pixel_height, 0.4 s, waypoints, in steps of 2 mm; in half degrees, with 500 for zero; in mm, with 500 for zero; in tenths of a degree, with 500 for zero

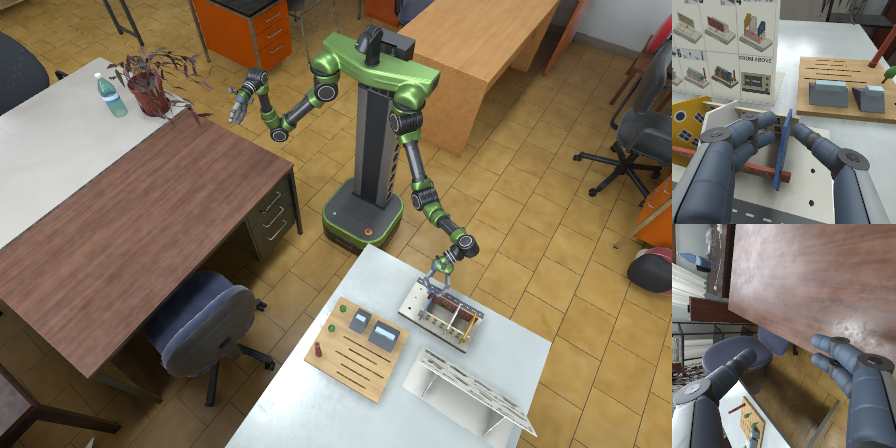R -491 1229 1400, -46 71 -54, 12 65 75, 60, tips 0 -39 145, 12 38 146, -12 38 146. L 392 1478 634, -33 51 -79, -90 8 42, 18, tips 0 18 146, 12 -17 147, -12 -17 147. Base. Camera 2386, -1 84 55, 100 1 0

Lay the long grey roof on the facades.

R233119579500500500501t500500500i500500500m500500500 L435287473500500500499t500500500i500500500m500500500 B500500500
